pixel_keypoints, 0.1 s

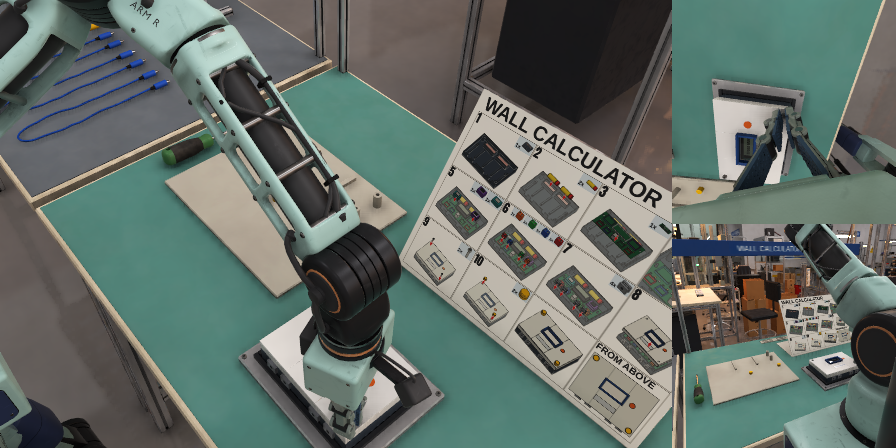R 15 233 764, 0 69 73, -45 65 -61, 7. Base. Camera 790, 0 -68 -73

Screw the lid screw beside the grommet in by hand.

R512710501515778498507798504 B500500500
